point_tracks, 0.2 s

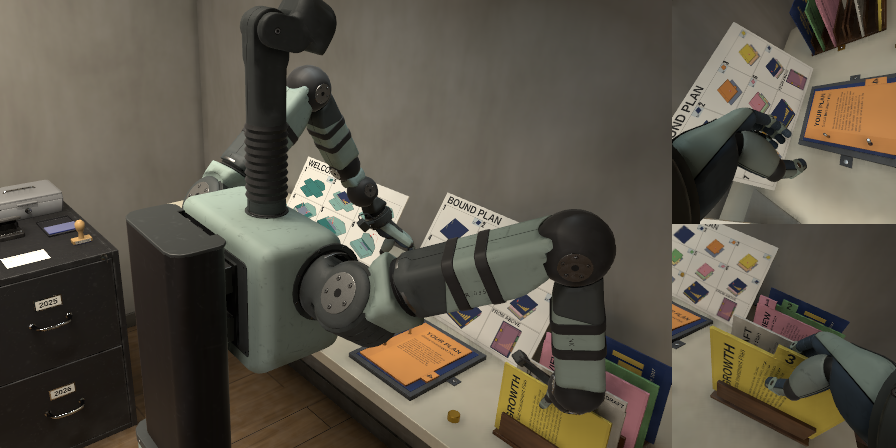R 375 307 1120, -24 60 77, 81 -31 49, 18, tips 13 24 105, 18 55 106, 3 55 105, -10 55 102. L 139 105 1488, -10 95 30, -99 -8 -5, 35, tips 13 -16 104, 18 -63 105, 3 -64 105, -10 -64 102. Base. Camera 843, 3 -92 -39
0: (586.6, 369.7, 1.028)
1: (542.4, 403.6, 1.111)
2: (556.6, 393.9, 1.130)
3: (0.013, 0.024, 0.105)
4: (0.018, 0.055, 0.106)
5: (0.003, 0.055, 0.105)
6: (-0.010, 0.055, 0.102)
10: (401.6, 219.3, 1.451)
11: (383.2, 267.4, 1.486)
12: (406.7, 269.3, 1.489)
13: (0.013, -0.016, 0.104)
14: (0.018, -0.063, 0.105)
15: (0.003, -0.064, 0.105)
16: (-0.010, -0.064, 0.102)
base: (0.000, 0.000, 0.000)

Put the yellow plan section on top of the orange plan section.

0: (586.7, 369.5, 1.029)
1: (544.0, 402.4, 1.113)
2: (555.2, 394.7, 1.128)
3: (0.013, 0.028, 0.105)
4: (0.018, 0.049, 0.106)
5: (0.003, 0.050, 0.105)
6: (-0.010, 0.051, 0.102)
10: (401.7, 219.3, 1.452)
11: (383.2, 267.5, 1.486)
12: (406.8, 269.4, 1.490)
15: (0.004, -0.064, 0.105)
